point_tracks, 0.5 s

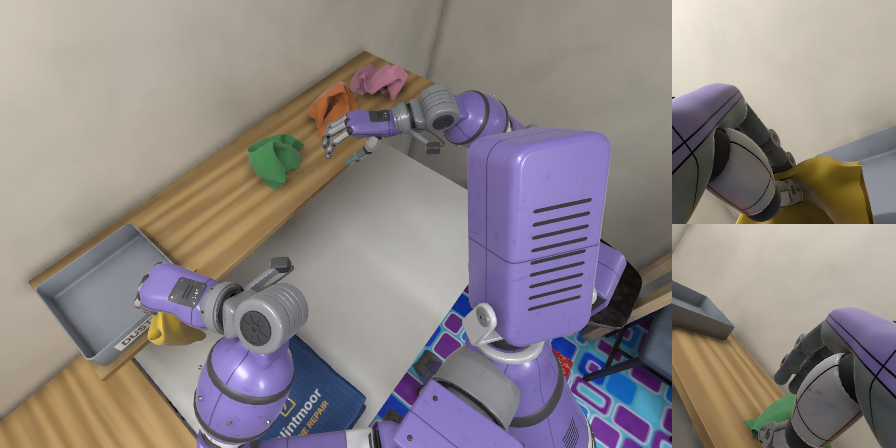R 9 -147 770, -56 50 66, -82 -26 -50, 36, tips 15 21 124, 21 72 125, 4 72 125, -13 72 122. L -263 108 548, -56 31 76, 78 51 36, 0, tips 14 -34 124, 21 -48 125, 4 -48 126, -12 -47 122. Base. Camera 1826, 0 -56 -83
0: (374.1, 116.7, 0.690)
1: (349.4, 159.6, 0.784)
2: (328.2, 150.3, 0.756)
3: (0.015, 0.021, 0.124)
4: (0.021, 0.072, 0.125)
5: (0.004, 0.072, 0.125)
6: (-0.013, 0.072, 0.122)
10: (182.5, 277.5, 0.456)
11: (170.4, 295.6, 0.552)
12: (158.0, 290.0, 0.544)
13: (0.014, -0.034, 0.124)
14: (0.021, -0.048, 0.125)
15: (0.004, -0.048, 0.126)
16: (-0.012, -0.047, 0.122)
base: (0.000, 0.000, 0.000)

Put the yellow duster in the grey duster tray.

0: (374.7, 116.4, 0.691)
1: (349.9, 159.3, 0.785)
2: (328.7, 150.0, 0.756)
10: (183.6, 276.7, 0.456)
11: (171.2, 295.0, 0.552)
12: (158.8, 289.3, 0.544)
13: (0.021, -0.077, 0.100)
14: (0.017, -0.022, 0.110)
15: (0.005, -0.033, 0.117)
base: (0.015, 0.026, 0.000)
